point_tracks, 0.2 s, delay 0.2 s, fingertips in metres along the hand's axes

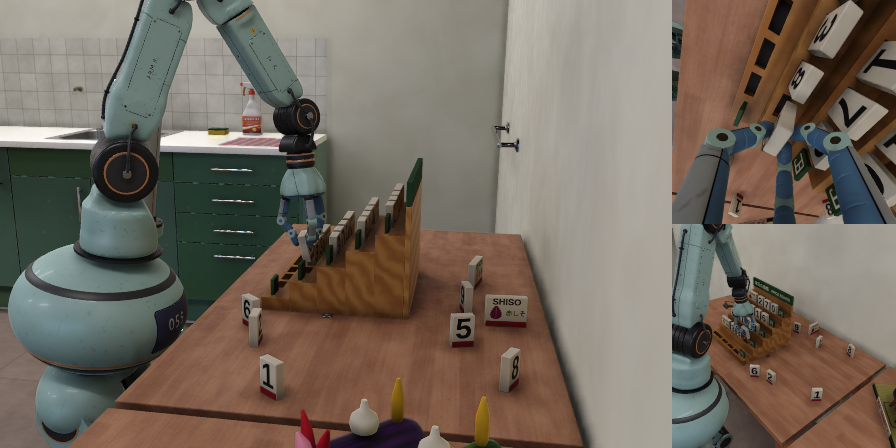R -60 30 1468, 8 99 15, 97 -5 -23, 17, tips 0 -22 147, 11 7 145, -12 8 146. Base. Camera 1333, 0 -97 -24
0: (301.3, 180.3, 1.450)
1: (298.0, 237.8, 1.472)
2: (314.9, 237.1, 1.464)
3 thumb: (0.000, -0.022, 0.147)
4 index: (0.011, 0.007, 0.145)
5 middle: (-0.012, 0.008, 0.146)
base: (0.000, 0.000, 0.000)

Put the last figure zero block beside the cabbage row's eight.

0: (300.7, 183.0, 1.451)
1: (301.3, 240.3, 1.472)
2: (311.4, 239.8, 1.467)
3 thumb: (0.000, -0.016, 0.145)
4 index: (0.008, 0.005, 0.144)
5 middle: (-0.006, 0.003, 0.142)
